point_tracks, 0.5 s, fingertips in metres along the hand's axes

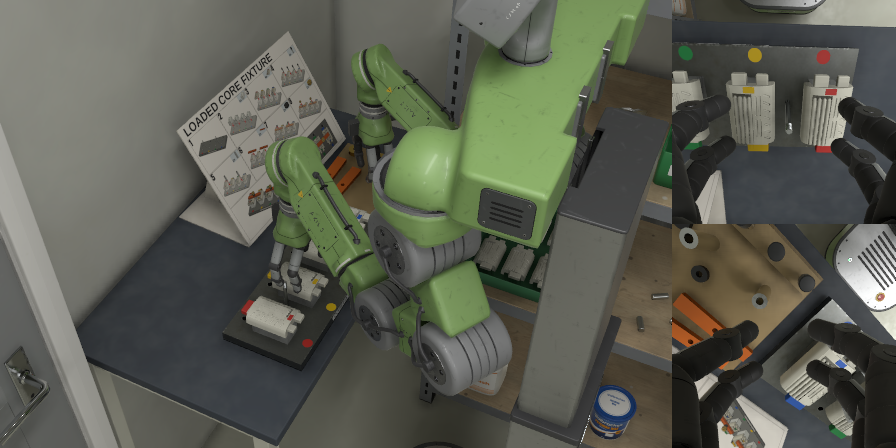R 79 -120 1849, 2 71 70, 31 66 -68, 36, tips 18 -26 146, 18 26 146, -18 26 147, -18 -26 147. L -65 77 1621, 2 71 70, -45 63 -63, 80, tips 19 48 146, 18 -48 146, -18 -48 146, -18 48 147. Base. Camera 1355, -2 -71 -70
0: (372.7, 121.5, 1.764)
1: (367.8, 158.3, 1.868)
2: (376.8, 174.7, 1.829)
3 thumb: (0.018, -0.026, 0.146)
4 index: (0.018, 0.026, 0.146)
5 middle: (-0.018, 0.026, 0.147)
6 ring: (-0.018, -0.026, 0.147)
10: (296.6, 218.3, 1.537)
11: (287.0, 282.8, 1.590)
12: (312.5, 247.2, 1.653)
13 thumb: (0.019, 0.048, 0.146)
14 index: (0.018, -0.048, 0.146)
15 middle: (-0.018, -0.048, 0.146)
16 ring: (-0.018, 0.048, 0.147)
base: (0.000, 0.000, 0.000)

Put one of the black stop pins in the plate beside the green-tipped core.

0: (374.2, 121.5, 1.762)
1: (369.0, 158.3, 1.866)
2: (378.1, 174.8, 1.827)
5 middle: (-0.018, 0.027, 0.146)
6 ring: (-0.018, -0.026, 0.146)
10: (298.1, 218.5, 1.535)
11: (288.2, 283.0, 1.587)
12: (313.7, 247.2, 1.651)
14 index: (0.018, -0.049, 0.146)
15 middle: (-0.018, -0.049, 0.146)
base: (-0.031, 0.002, 0.003)
